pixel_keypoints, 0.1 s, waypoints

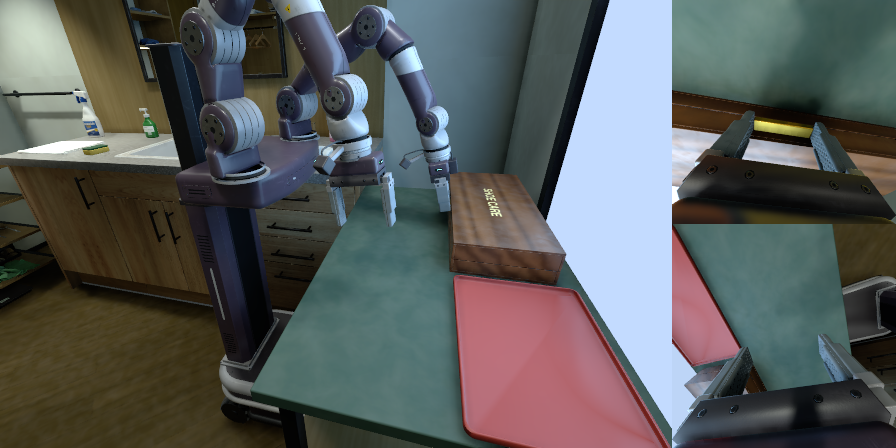R 56 -11 617, 19 90 38, -89 -1 46, 92. L 308 -67 903, 27 88 38, 28 -45 85, 80. Base. Camera 431, -4 -89 -45

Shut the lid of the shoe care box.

R517399500555490500502490500 L601406503608458498608476505 B500500500
